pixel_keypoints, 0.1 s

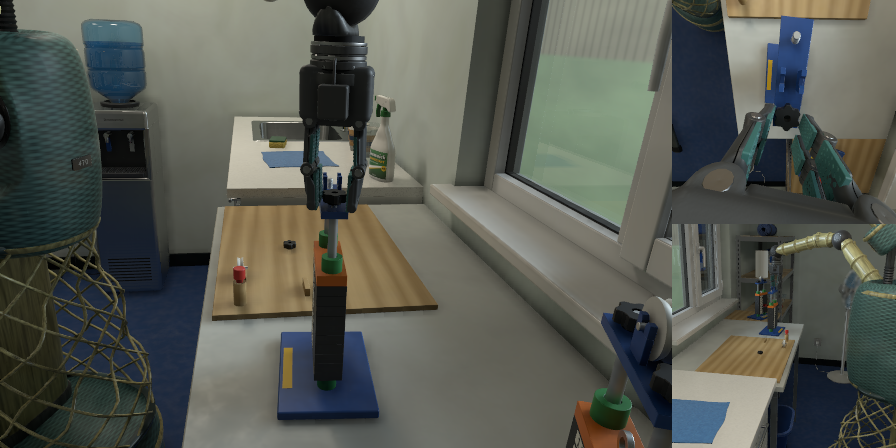R -2 -40 619, -3 94 35, 99 7 -10, 34. Base. Camera 494, 4 -94 -35

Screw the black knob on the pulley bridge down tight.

R508299502485451484522446521 B500500500
